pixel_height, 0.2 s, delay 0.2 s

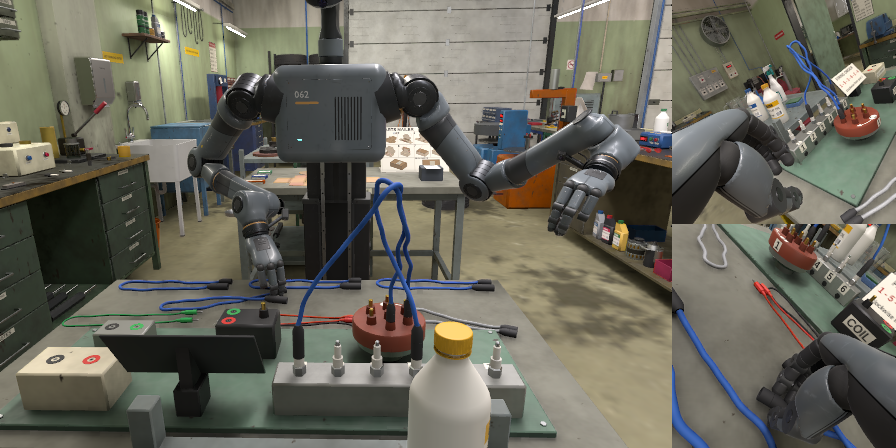R -153 457 1007, 8 100 4, 36 1 -93, 10, tips 16 31 124, 25 59 124, 6 56 124, -13 41 67. L 428 252 829, -40 90 -14, 51 35 79, 24, tips 17 -27 124, 25 -67 124, 6 -67 124, -13 -40 67. Base. Camera 473, 0 28 96, 100 1 0

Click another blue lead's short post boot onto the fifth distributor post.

R275285024501500500490t505537483i498481492m500486492r500500495 L558225221t500500500i500500500m500500500r500500500
